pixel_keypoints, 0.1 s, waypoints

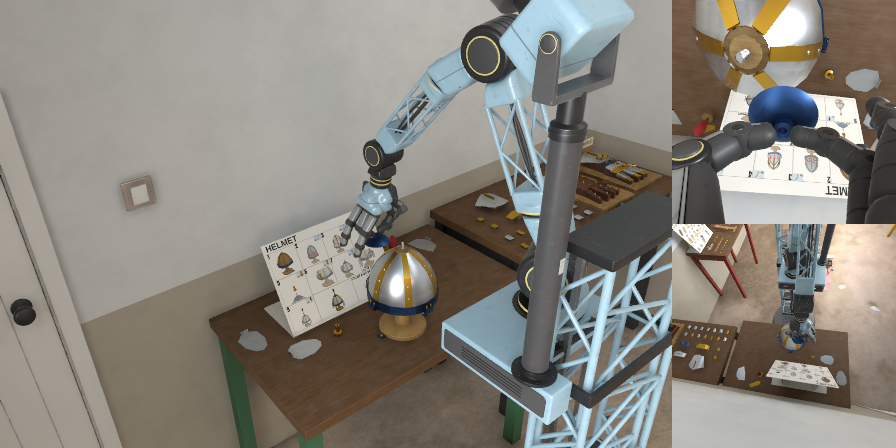R 116 30 1731, -4 81 59, -78 35 -52, 12, tips 0 -20 158, 30 95 176, 0 16 160, -30 95 176. Base. Camera 1200, -6 -87 -49

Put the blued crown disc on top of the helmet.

R558454499557503497551506501t500507496i500500500m500489494r500500500 B500500500
